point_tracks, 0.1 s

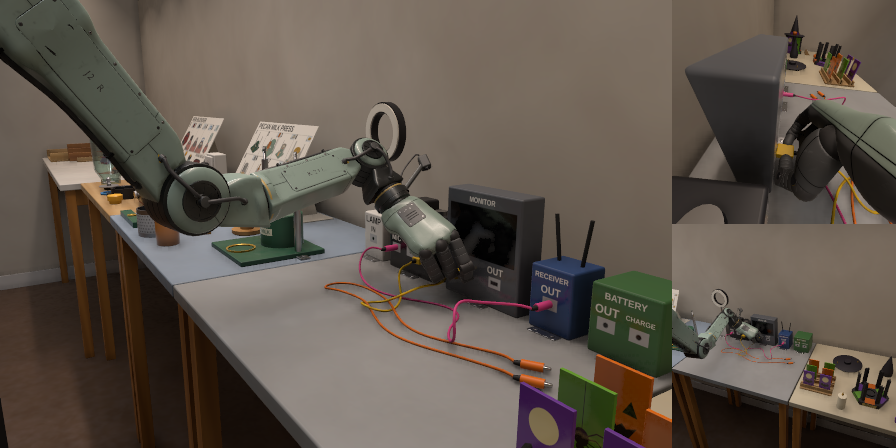R 210 94 975, 47 82 33, 28 22 -94, 5, tips 19 41 127, 24 74 131, 8 54 76, -14 52 68. Base. Camera 346, -2 -98 -22
0: (427.7, 220.4, 0.936)
1: (453.5, 275.2, 0.987)
2: (460.3, 279.6, 0.964)
3: (0.019, 0.041, 0.127)
4: (0.024, 0.074, 0.131)
5: (0.008, 0.054, 0.076)
6: (-0.014, 0.052, 0.068)
base: (0.000, 0.000, 0.000)

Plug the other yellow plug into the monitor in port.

0: (431.8, 219.5, 0.940)
1: (457.8, 274.4, 0.989)
2: (463.5, 277.9, 0.970)
3: (0.025, 0.066, 0.113)
4: (0.029, 0.048, 0.114)
